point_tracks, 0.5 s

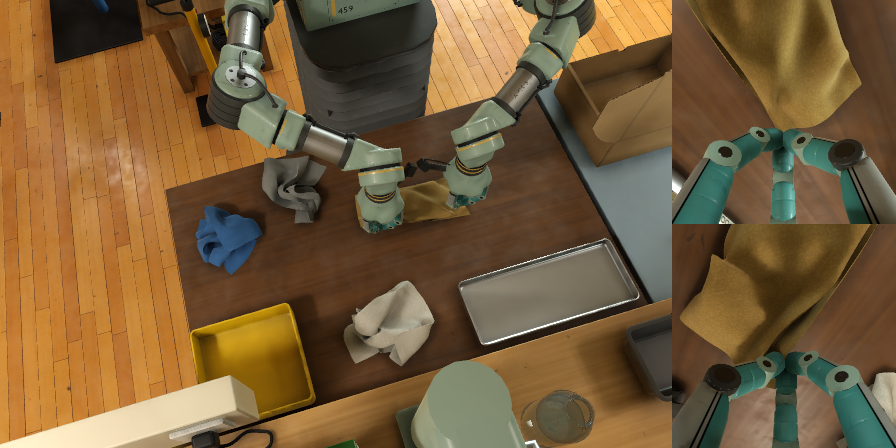R 95 -2 1200, 7 41 91, 27 87 -42, 0, tips 0 -7 148, 6 5 148, -4 4 147. L 270 -54 1209, 8 41 91, -28 -87 42, 0, tips 0 7 146, 6 -4 147, -6 -5 148. Base. Camera 1953, -7 -41 -91
0: (379.3, 196.5, 1.091)
1: (378.0, 218.1, 1.204)
2: (380.8, 226.2, 1.195)
3: (0.000, -0.007, 0.148)
4: (0.006, 0.005, 0.148)
5: (-0.004, 0.004, 0.147)
10: (467.5, 170.2, 1.100)
11: (458.2, 194.0, 1.213)
12: (461.7, 201.9, 1.205)
13: (0.000, 0.007, 0.146)
14: (0.006, -0.004, 0.147)
15: (-0.006, -0.005, 0.148)
base: (0.000, 0.000, 0.000)

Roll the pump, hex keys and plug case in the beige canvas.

0: (378.3, 185.9, 1.065)
1: (374.8, 202.5, 1.185)
2: (382.3, 223.8, 1.163)
3: (0.000, 0.018, 0.131)
4: (-0.024, -0.013, 0.123)
5: (0.023, -0.014, 0.122)
10: (469.0, 172.3, 1.100)
11: (456.6, 189.1, 1.221)
12: (466.0, 210.7, 1.198)
13: (0.000, 0.025, 0.146)
14: (0.022, -0.014, 0.147)
15: (-0.022, -0.013, 0.147)
